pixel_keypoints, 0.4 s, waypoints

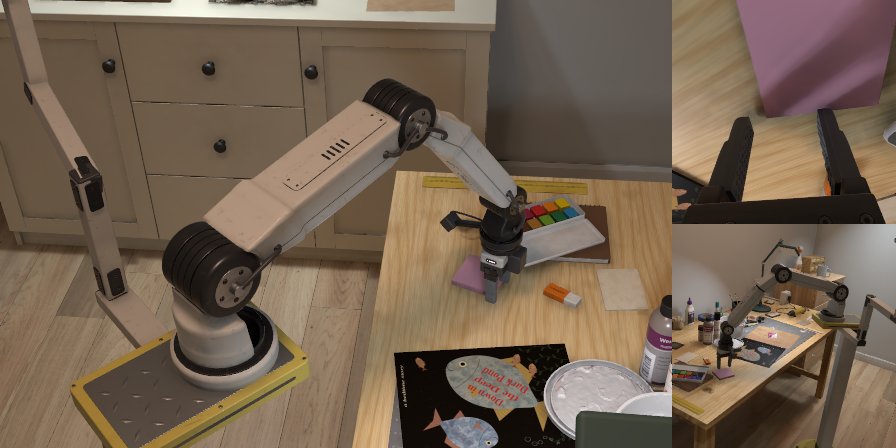R 272 103 1730, 6 77 64, 51 -58 64, 45. Camera 1209, -5 -77 -63

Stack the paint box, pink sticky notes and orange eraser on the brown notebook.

R622495519614596515627556519
